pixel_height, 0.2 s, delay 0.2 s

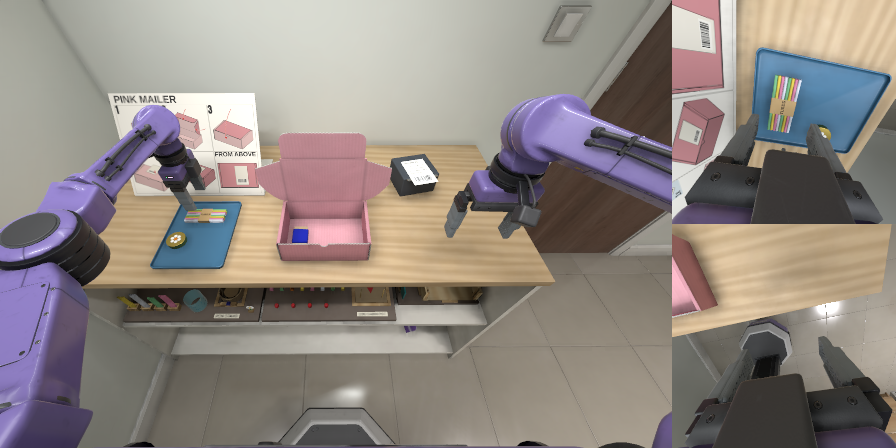R 269 400 323, 0 100 0, 100 0 -2, 94. L -391 523 540, -1 100 0, 1 0 -100, 69. Base. Head 0 50. Camera 620, 0 77 64, 100 0 0

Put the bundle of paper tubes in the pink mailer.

R477228219 L203212027500500500500 B500500500
